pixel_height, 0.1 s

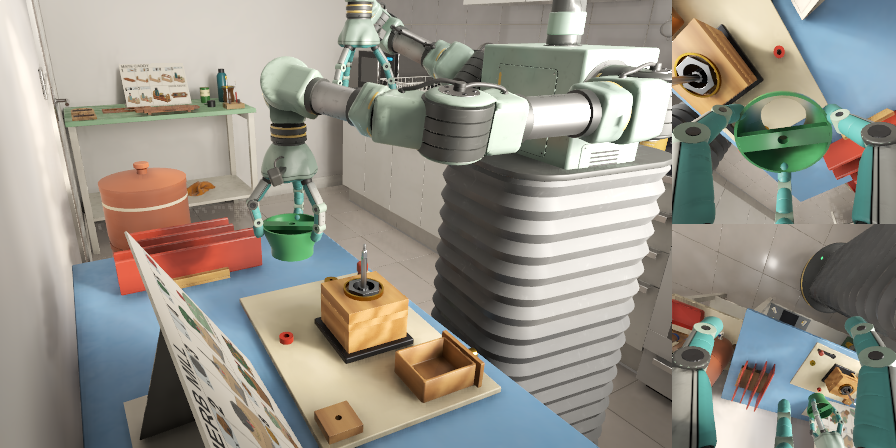R 52 136 1199, 0 100 0, 36 0 -93, 142, tips 0 -82 147, 71 41 147, -71 41 147. L -78 329 803, 0 100 0, -93 -1 -36, 96, tips 0 57 147, 49 -28 147, -48 -27 147. Base. Camera 513, 0 38 93, 100 0 0

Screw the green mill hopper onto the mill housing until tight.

R357086377 L304207223501429500485t500482499i472515496m527515496 B500500500
